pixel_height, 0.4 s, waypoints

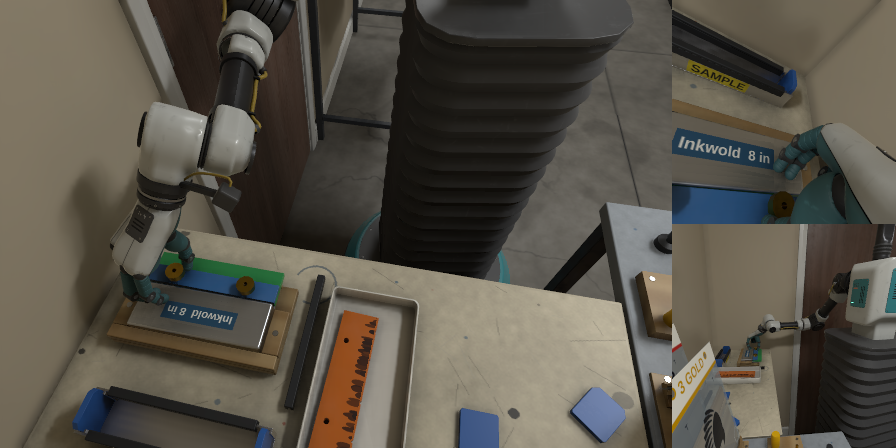R -253 556 287, 0 100 0, -58 0 -82, 42, tips 13 16 125, 24 72 125, 7 73 125, -10 40 66, -21 40 58. Base. Camera 610, -2 82 57, 100 2 0

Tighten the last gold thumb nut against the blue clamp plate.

R156294054500493501493t503508499i500500500m500500500r500500500l501499502 B500500500
